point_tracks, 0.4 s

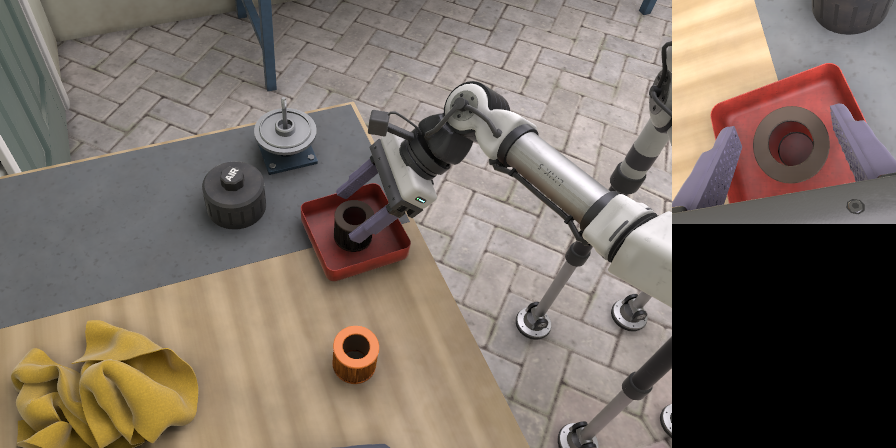R 24 -17 893, -68 55 49, -22 -79 57, 70. Camera 1575, 3 -59 -80
0: (414.7, 160.8, 0.834)
1: (359.8, 236.2, 0.867)
2: (344.8, 187.0, 0.918)

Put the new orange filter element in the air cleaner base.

0: (419.7, 180.4, 0.785)
1: (370.5, 269.4, 0.809)
2: (341.6, 209.9, 0.865)
